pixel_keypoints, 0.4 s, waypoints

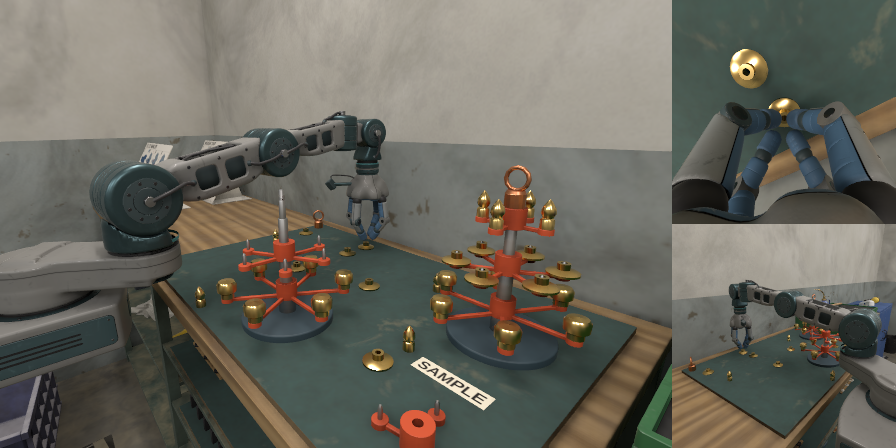R 84 23 985, 2 96 26, 62 -22 75, 15, tips 0 -17 158, 17 0 157, 0 17 158, -18 0 157. Base. Camera 339, -1 -96 -26

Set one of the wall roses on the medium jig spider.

R530456506526522509533519503t500501499i500500500m500500500r500500500 B500500500
